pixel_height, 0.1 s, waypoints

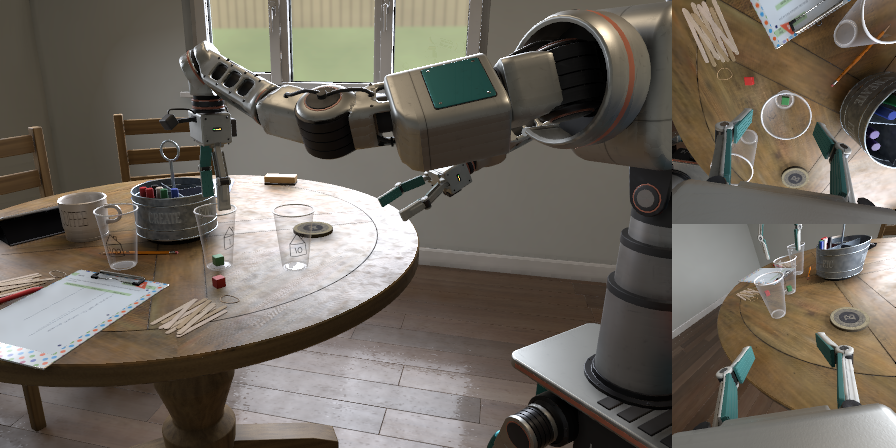R 132 376 1218, -84 45 -30, -34 1 94, 104. L -255 324 1125, 0 100 0, -48 0 88, 103. Camera 481, 0 32 95, 100 1 0

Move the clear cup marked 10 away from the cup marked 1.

R396207105496483512500 L241179193500510500505
